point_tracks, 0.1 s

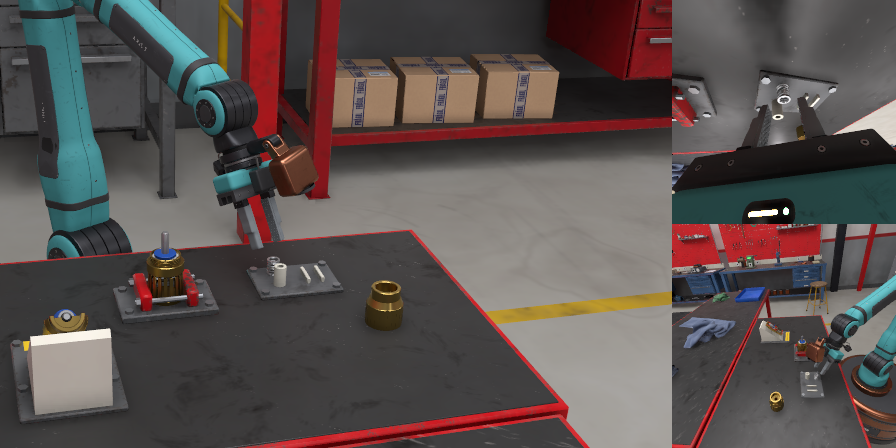R -115 23 1852, 29 95 8, 68 -27 68, 38. Camera 865, 6 -91 -42
0: (243.9, 167.6, 1.842)
1: (252.7, 241.9, 1.833)
2: (278.1, 232.3, 1.872)

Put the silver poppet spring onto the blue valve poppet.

0: (250.3, 187.0, 1.845)
1: (259.2, 261.3, 1.835)
2: (284.4, 251.3, 1.875)
